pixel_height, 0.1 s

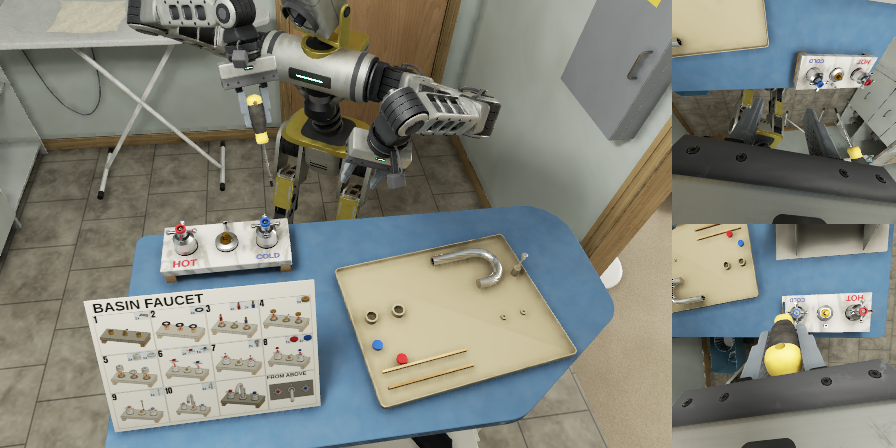R -134 632 814, 17 91 -37, -94 4 -34, 31. L 79 662 675, -26 94 21, -97 -26 -2, 50. Base. Camera 1040, 4 76 64, 100 -5 0

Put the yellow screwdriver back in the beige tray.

R276110419491471502490 L355168393515490500500 B500500500
